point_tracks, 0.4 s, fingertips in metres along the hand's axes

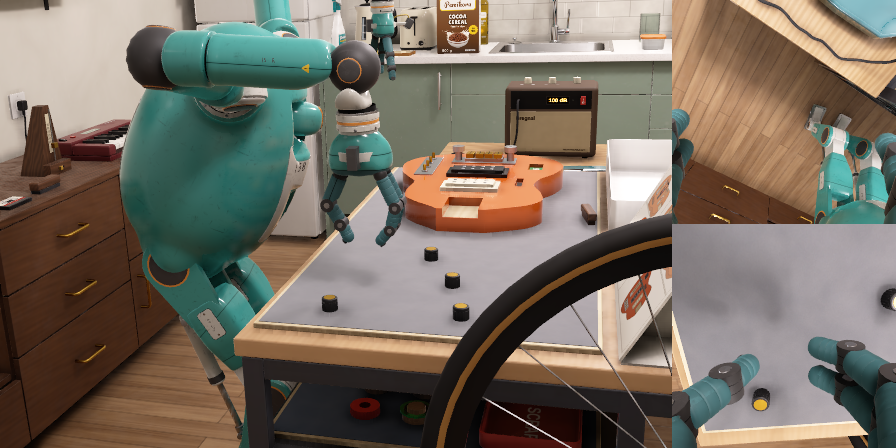R 42 12 1229, 7 96 28, 96 1 -29, 34, tips 0 -26 146, 12 25 147, -12 25 147. L 124 -393 2209, 5 96 29, 22 27 -94, 126, tips 0 75 145, 12 -74 147, -12 -74 147. Base. Camera 1324, -4 -96 -29
0: (358.9, 149.2, 1.195)
1: (346.2, 231.1, 1.237)
2: (382.9, 231.6, 1.221)
3 thumb: (0.000, -0.026, 0.146)
4 index: (0.012, 0.025, 0.147)
5 middle: (-0.012, 0.025, 0.147)
10: (381.6, 22.5, 2.175)
11: (391.0, 73.2, 2.140)
12: (375.6, 67.3, 2.277)
13 thumb: (0.000, 0.075, 0.145)
14 index: (0.012, -0.074, 0.147)
15 middle: (-0.012, -0.074, 0.147)
base: (0.000, 0.000, 0.000)

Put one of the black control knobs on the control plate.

0: (324.2, 184.3, 1.136)
1: (311.9, 269.2, 1.177)
2: (350.1, 270.3, 1.162)
10: (381.7, 22.4, 2.174)
11: (391.0, 73.1, 2.140)
12: (375.7, 67.3, 2.277)
